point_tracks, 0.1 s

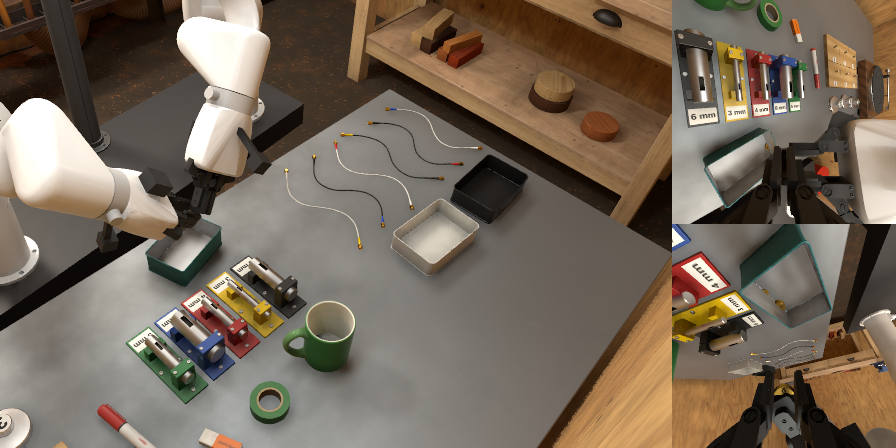R -251 -19 1025, 46 14 88, -51 -77 39, 20. L -218 -43 1034, -28 96 8, -52 -9 -85, 5. Camera 1736, 9 -68 -73
0: (125.5, 198.0, 0.920)
1: (185.9, 220.7, 1.017)
2: (175.7, 202.0, 1.033)
10: (222.4, 126.5, 1.025)
11: (197.3, 196.2, 1.024)
12: (207.8, 198.0, 1.045)

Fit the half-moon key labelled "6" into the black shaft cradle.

0: (125.6, 198.1, 0.920)
1: (187.4, 223.4, 1.015)
2: (174.4, 199.5, 1.036)
10: (222.5, 126.5, 1.025)
11: (198.3, 196.3, 1.026)
12: (207.0, 197.8, 1.043)
